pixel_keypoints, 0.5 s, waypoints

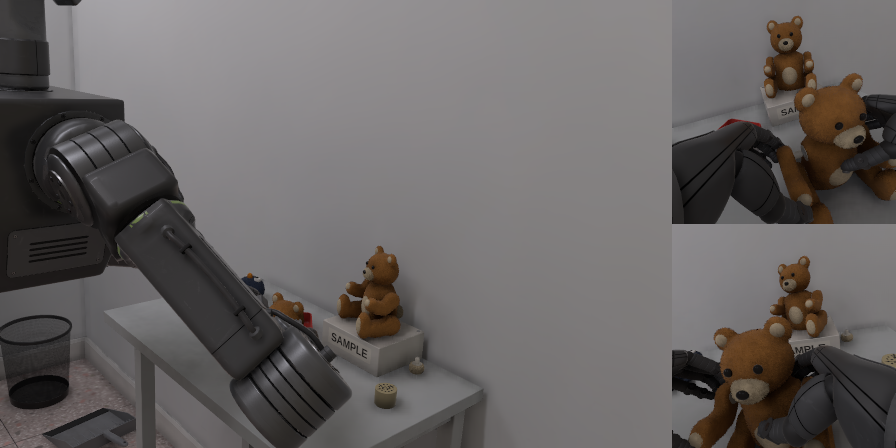R -91 220 1095, -49 35 80, 83 -9 55, 50, tips 14 10 105, 18 72 105, 3 73 105, -10 71 102, -23 69 92. L -155 200 1136, 27 95 -16, -71 8 -70, 61, tips 13 -4 105, 18 -80 105, 3 -74 105, -10 -71 102, -23 -72 93. Base. Camera 562, 6 -97 -25

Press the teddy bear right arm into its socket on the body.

R479661503434687507461677499t500544483i499474495m500487498r500494499l500500500 L407571489407670493436659484t501482499i499514501m501506500r500500500l500499499 B500500500
